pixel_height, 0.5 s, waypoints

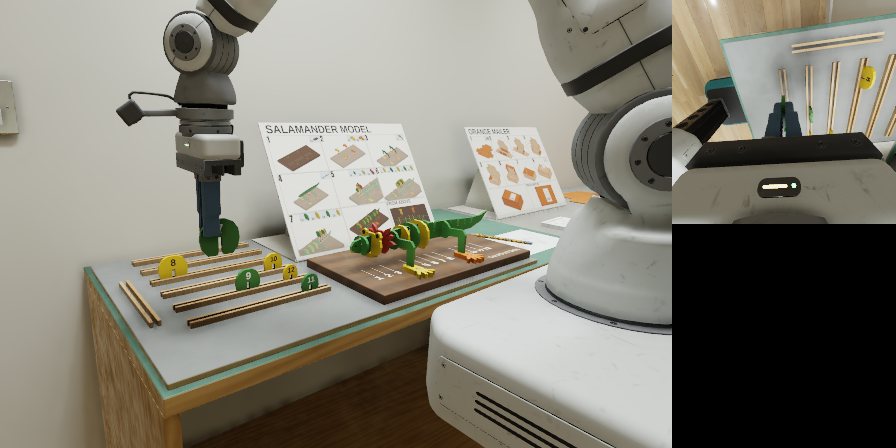R -165 147 570, -1 100 0, -58 0 81, 4. Base. Camera 293, 1 24 97, 100 -2 0

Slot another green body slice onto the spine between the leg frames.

R308199164499566500496 B500500500
